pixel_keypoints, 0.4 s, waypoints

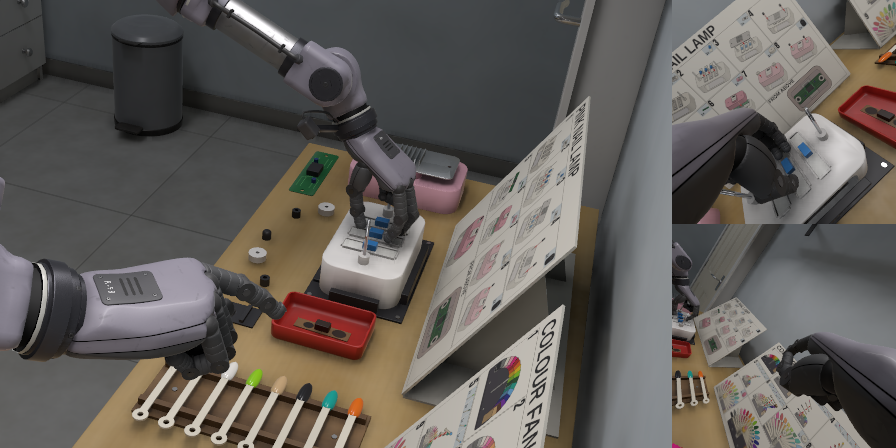R -96 106 694, 35 66 66, 83 -54 10, 0, tips 32 78 95, 26 110 122, 5 41 64, -11 37 59, -27 36 54. L 56 3 1295, -13 85 51, -88 -33 33, 31, tips 14 -26 124, 23 -73 125, 5 -71 125, -11 -40 64, -27 -37 58. Base. Camera 759, 10 -84 -53

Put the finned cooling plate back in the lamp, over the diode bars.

R298557500t500501500i500500500m500500500r500500500l500500500 L554362488526469488555484489t501501500i500504500m500501500r500500502l500500502 B500500500
